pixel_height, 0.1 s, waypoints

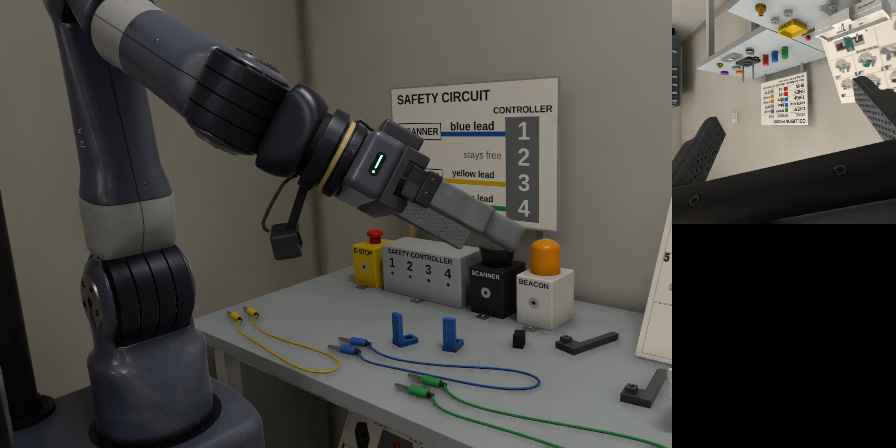R 109 121 495, 84 54 -1, -13 22 97, 110. Base. Camera 462, -1 21 98, 100 7 0

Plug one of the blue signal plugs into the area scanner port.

R476233338494491501460 B501500499
